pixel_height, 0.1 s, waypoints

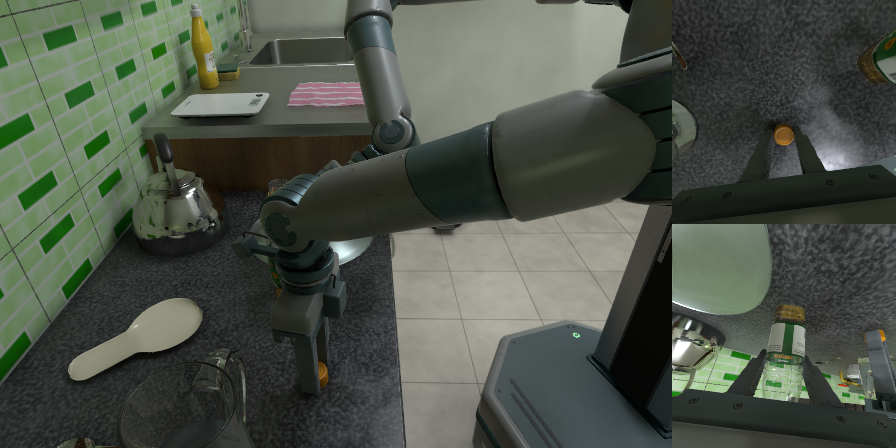R -107 435 615, -75 59 -30, 37 0 -93, 60. L -50 512 427, 0 100 0, 26 0 96, 35. Camera 530, -2 53 85, 100 4 0

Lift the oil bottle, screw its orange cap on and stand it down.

R281244103500500499498 L310335079500471500495
